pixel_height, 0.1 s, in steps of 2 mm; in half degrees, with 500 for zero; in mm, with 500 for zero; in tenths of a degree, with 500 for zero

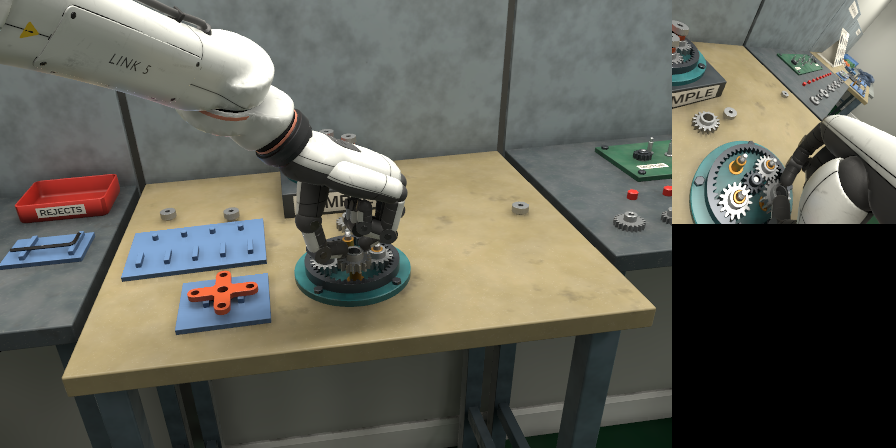R 5 388 641, 3 100 3, 92 -4 39, 6, tips 25 46 155, 26 83 157, 9 64 89, -15 60 80, -31 60 72. Base. Camera 1289, -3 47 88, 100 6 0

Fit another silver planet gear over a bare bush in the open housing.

R356257448500500500494t501510496i502491495m500500501r500500500l501500500
